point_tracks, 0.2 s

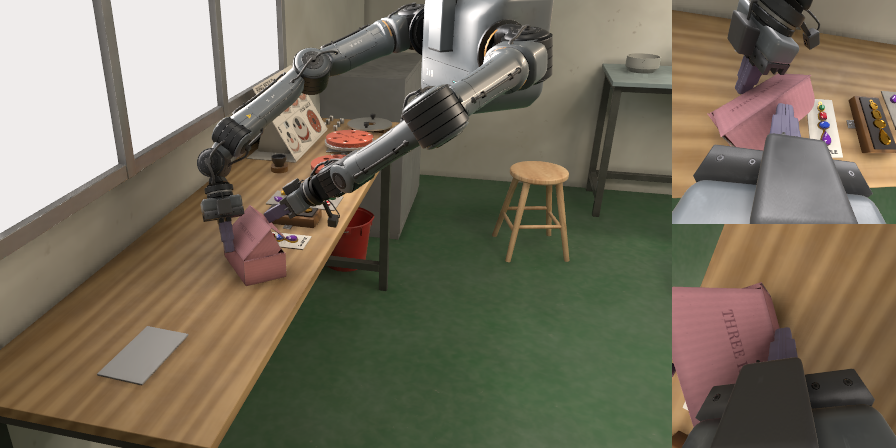R -259 57 1546, 18 98 -6, -94 15 -31, 0. L -158 -21 1561, -76 39 52, 37 -40 84, 0. Base. Camera 767, -1 -91 -42
0: (219.7, 198.2, 1.553)
1: (232.2, 246.0, 1.549)
2: (224.1, 247.4, 1.543)
10: (306.7, 194.1, 1.499)
11: (272.3, 212.7, 1.569)
12: (268.6, 215.8, 1.553)
base: (0.000, 0.000, 0.000)

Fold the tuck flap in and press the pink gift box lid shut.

0: (219.8, 198.2, 1.553)
1: (233.2, 245.8, 1.550)
2: (223.3, 247.5, 1.542)
10: (307.1, 202.3, 1.502)
11: (270.7, 216.2, 1.572)
12: (266.1, 220.1, 1.552)
